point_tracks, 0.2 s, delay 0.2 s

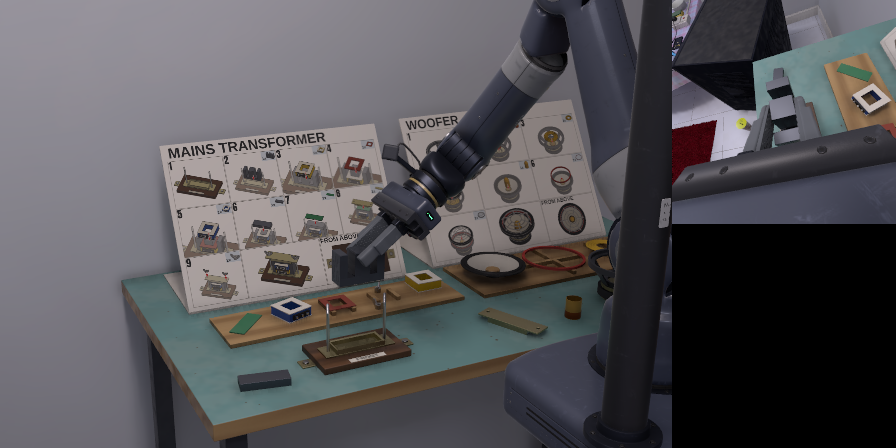R 38 44 1430, -72 68 -13, -44 -30 85, 28. Base. Camera 689, 0 -94 -33
0: (415.9, 198.3, 1.445)
1: (367.5, 257.2, 1.409)
2: (353.0, 246.9, 1.450)
base: (0.000, 0.000, 0.000)

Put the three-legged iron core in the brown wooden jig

0: (412.4, 246.3, 1.467)
1: (362.4, 303.9, 1.438)
2: (351.8, 294.9, 1.469)
